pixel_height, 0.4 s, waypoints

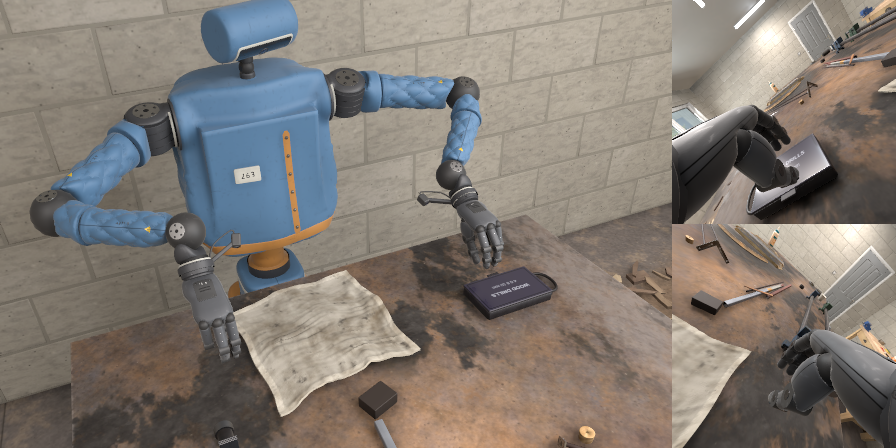R -242 745 796, 3 100 -7, 40 -8 -91, 36, tips 17 21 124, 26 73 124, 6 73 125, -13 40 67. L 295 786 1087, 15 91 -39, -36 41 84, 36, tips 17 -21 124, 26 -73 125, 6 -74 125, -13 -40 67. Camera 873, -3 53 85, 100 5 0

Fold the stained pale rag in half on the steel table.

R257373086507491503499t500500500i500500500m500500500r500500499 L443288094530491513501t500500500i500500500m500500500r500500500
